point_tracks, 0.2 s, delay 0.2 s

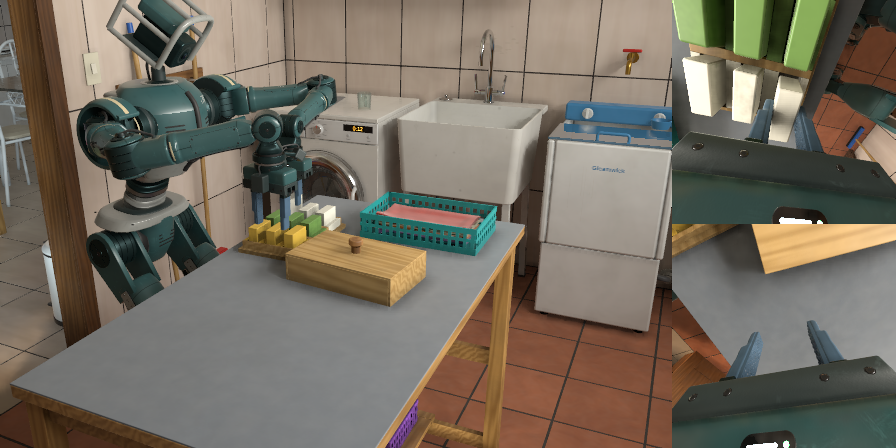R -140 -7 1504, 1 93 35, 85 18 -50, 60. L -123 -67 1927, 1 94 35, -90 -14 41, 27. Base. Camera 693, -1 -94 -35
0: (268.4, 166.5, 1.461)
1: (256.2, 216.5, 1.523)
2: (285.6, 223.1, 1.484)
10: (289.4, 157.1, 1.885)
11: (283.6, 197.8, 1.937)
12: (298.5, 200.0, 1.917)
base: (0.000, 0.000, 0.000)

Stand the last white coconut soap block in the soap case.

0: (268.4, 166.5, 1.461)
1: (256.2, 216.5, 1.523)
2: (285.6, 223.0, 1.484)
10: (289.2, 160.4, 1.890)
11: (287.7, 201.6, 1.936)
12: (294.1, 202.5, 1.928)
